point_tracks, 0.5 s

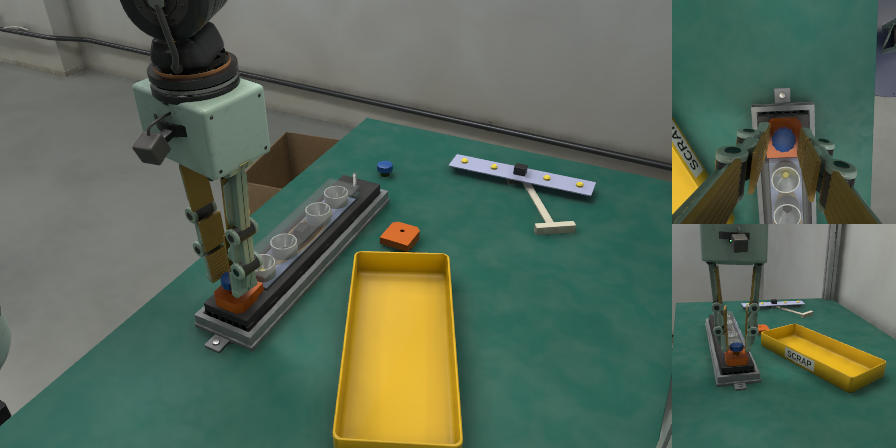R -131 54 780, 5 82 57, -76 -35 56, 35. Camera 578, -4 -82 -57
0: (213.5, 183.8, 0.711)
1: (243.7, 275.6, 0.764)
2: (214.2, 258.5, 0.795)

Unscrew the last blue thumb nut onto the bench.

0: (213.7, 183.7, 0.711)
1: (241.2, 272.3, 0.770)
2: (216.6, 261.4, 0.790)
